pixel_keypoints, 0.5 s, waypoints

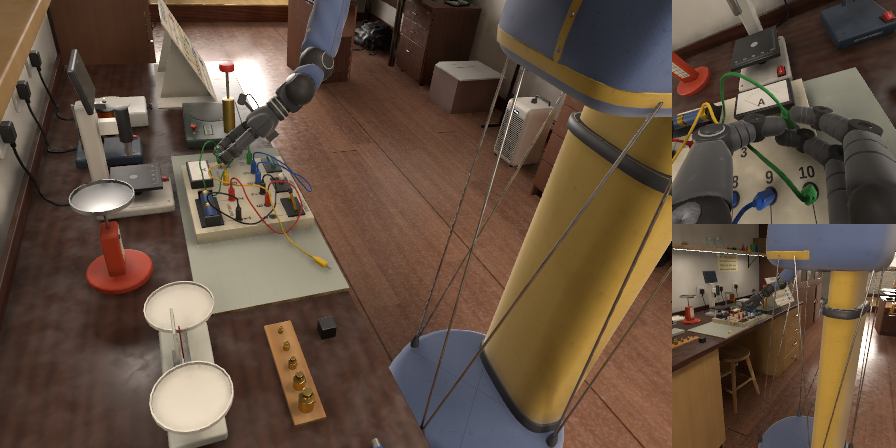R -289 -161 1201, -76 65 4, -21 -31 93, 0, tips 0 -9 159, 15 15 162, -15 0 158. Base. Camera 1431, 9 -80 -59

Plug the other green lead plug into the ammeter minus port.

R419352496386405504387402504t500515489i500483491m500492495 B500500500
